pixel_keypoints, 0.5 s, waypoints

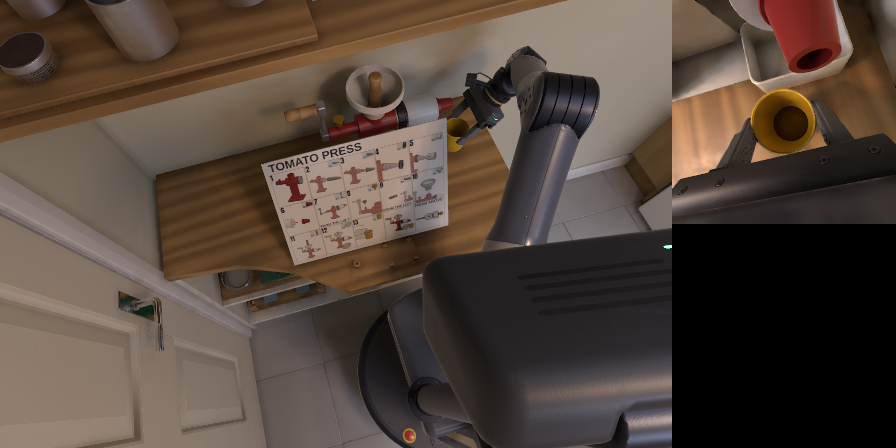R 329 -257 1068, -49 48 73, -26 -88 40, 66. Base. Camera 974, -7 -40 -91

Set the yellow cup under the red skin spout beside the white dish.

R645306515617369516608336512 B500500500
